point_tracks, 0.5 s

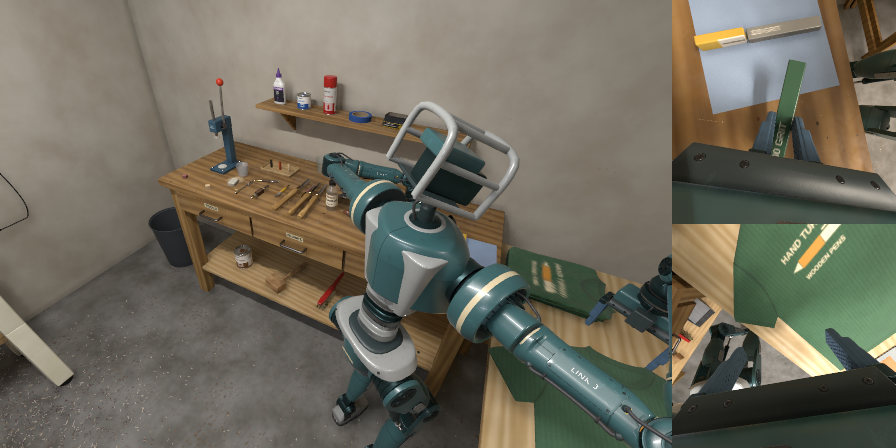R 616 253 675, -4 80 59, 49 54 -69, 110. L 351 10 1283, 31 91 28, -75 41 -52, 23. Base. Camera 836, 5 -80 -59
0: (655.8, 303.9, 0.604)
1: (588.1, 317.5, 0.720)
2: (655.4, 365.4, 0.631)
10: (413.3, 198.3, 1.250)
11: (417.0, 227.7, 1.272)
12: (423.4, 223.3, 1.295)
base: (0.000, 0.000, 0.000)

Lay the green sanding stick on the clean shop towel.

0: (655.9, 303.9, 0.604)
1: (588.1, 317.5, 0.720)
2: (655.4, 365.4, 0.631)
10: (441.0, 206.3, 1.216)
11: (437.7, 236.2, 1.242)
12: (442.9, 236.1, 1.240)
